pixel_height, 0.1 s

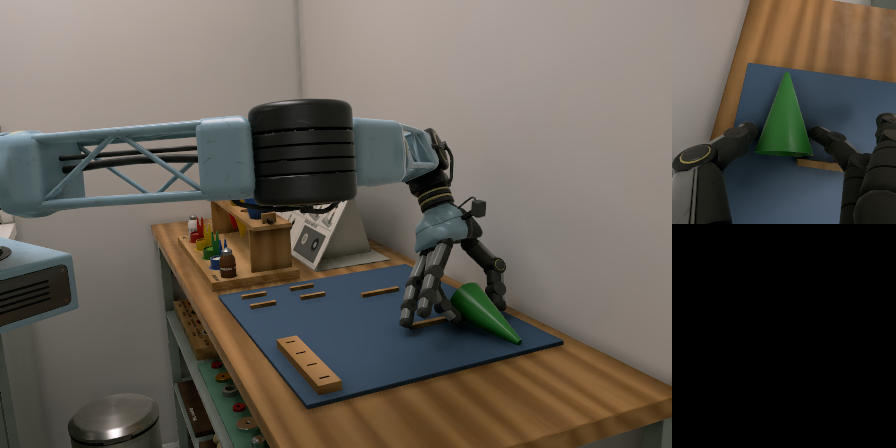R 217 368 986, 26 85 -46, -87 0 -49, 71, tips 0 -48 176, 30 119 162, 0 46 178, -30 117 163. Base. Camera 411, -1 22 98, 100 4 0

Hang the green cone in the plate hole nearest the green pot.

R473303044489500494501t500499500i500505496m500501500r500507495 B500500500
